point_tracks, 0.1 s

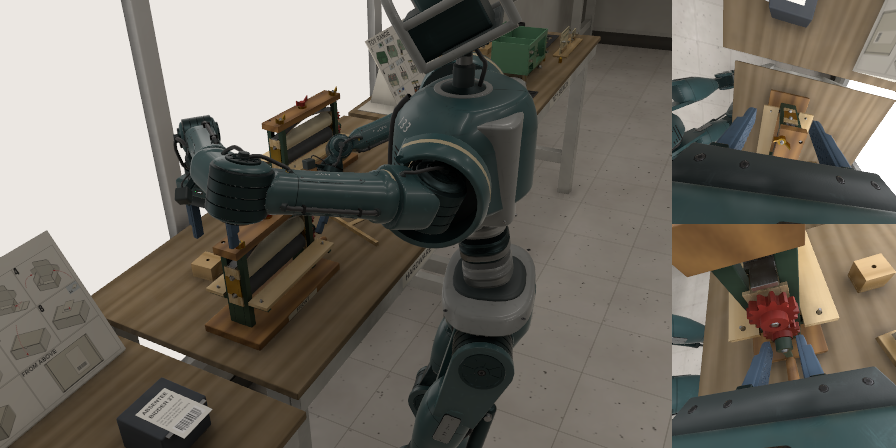R -59 7 1717, -32 94 -14, -86 -23 45, 34. L -228 23 1328, 5 85 52, -86 -22 45, 75. Base. Camera 986, -5 -86 -51
0: (326.6, 180.1, 1.734)
1: (320.2, 228.2, 1.705)
2: (301.5, 223.2, 1.729)
10: (205.3, 178.7, 1.266)
11: (195.2, 229.4, 1.350)
12: (234.5, 240.9, 1.307)
base: (0.000, 0.000, 0.000)

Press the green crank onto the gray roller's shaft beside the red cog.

0: (330.4, 174.2, 1.745)
1: (324.1, 221.9, 1.716)
2: (305.4, 217.0, 1.740)
10: (205.1, 176.0, 1.258)
11: (195.3, 227.4, 1.341)
12: (234.8, 238.7, 1.298)
